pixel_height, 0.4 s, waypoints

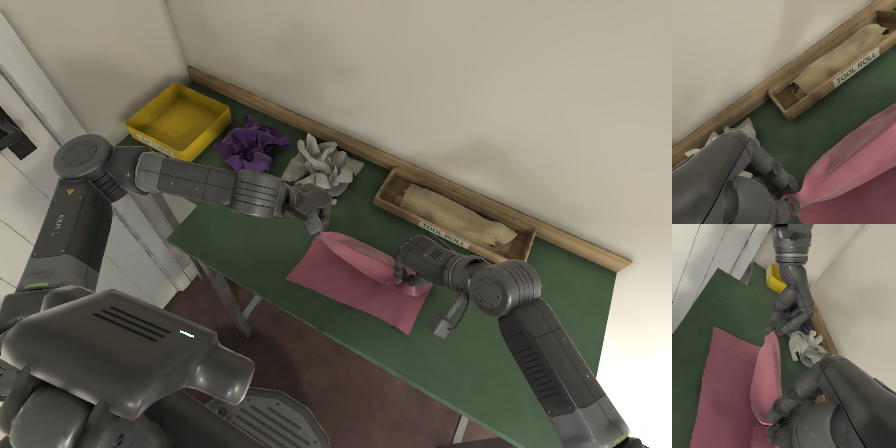R 153 671 303, -11 98 13, -64 -18 75, 0, tips 15 37 125, 24 49 125, 8 51 127, -10 43 56, -22 42 51. L -9 702 421, 12 99 -10, -61 0 -80, 0, tips 15 -39 125, 24 -50 126, 8 -49 126, -10 -43 56, -22 -42 51. Base. Camera 775, 3 85 52, 100 -4 0

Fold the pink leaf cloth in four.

R415250120505506503500t501517494i498494498m498491496r500499500l500500500 L327214076498502496501t501483494i497507498m497508496r500500500l501501500 B500500500
